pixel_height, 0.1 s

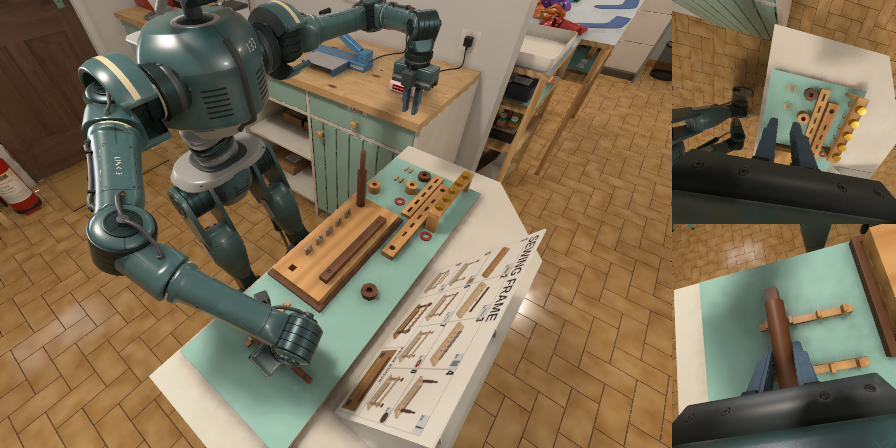R -148 676 280, -40 86 31, 62 1 78, 25. L 200 471 868, 0 100 0, 78 0 -63, 18. Base. Camera 712, -1 74 68, 100 2 0

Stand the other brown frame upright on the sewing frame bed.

R268343043500500500476 L409107241 B500500500
